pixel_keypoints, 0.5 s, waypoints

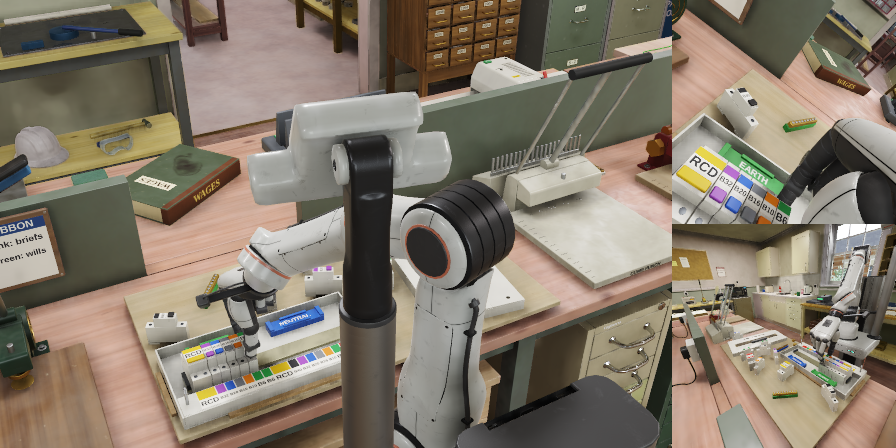R -172 214 1375, 3 85 53, -43 -47 77, 24, tips 21 34 177, 22 95 178, 9 64 89, -14 61 79, -31 60 72. Base. Camera 1009, -3 -84 -53

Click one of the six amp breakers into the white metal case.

R408559501419649498409625503t500493500i500508500m500499502r500499502l500499502 B500500500
